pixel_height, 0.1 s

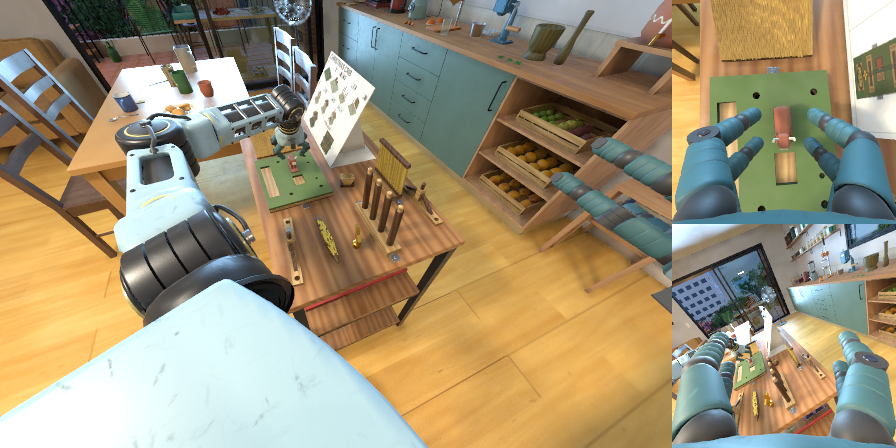R 291 154 178, -9 7 99, 92 38 5, 112, tips 19 -66 131, 19 66 131, -19 66 131, -19 -66 131. L -153 441 695, -15 87 48, 95 -1 30, 47, tips 19 31 130, 19 -31 131, -19 -31 131, -19 31 131. Base. Head 49 50. Camera 540, 0 77 64, 100 0 0

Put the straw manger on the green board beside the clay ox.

R624186386500500500500 L291144122500520499501t500500500i500499500m500499500r500501500
